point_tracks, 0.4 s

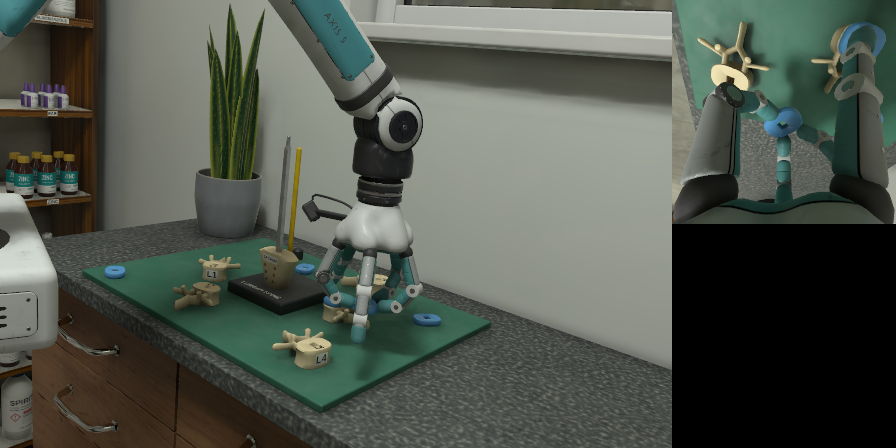R 41 114 855, -10 96 24, 98 5 19, 32, tips 0 -24 133, 98 -32 141, 14 19 132, -15 20 132, -93 -30 143. Base. Camera 391, 10 -96 -24
0: (374.9, 221.8, 0.826)
1: (346.1, 305.8, 0.850)
2: (383.1, 306.9, 0.860)
3: (0.000, -0.024, 0.133)
4: (0.098, -0.032, 0.141)
5: (0.014, 0.019, 0.132)
6: (-0.015, 0.020, 0.132)
7: (-0.093, -0.030, 0.143)
base: (0.000, 0.000, 0.000)

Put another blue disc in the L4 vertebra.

0: (353.9, 224.9, 0.804)
1: (330.6, 308.6, 0.839)
2: (357.3, 314.7, 0.828)
3: (0.000, -0.021, 0.131)
4: (0.102, -0.033, 0.138)
5: (0.012, 0.017, 0.131)
6: (-0.013, 0.017, 0.131)
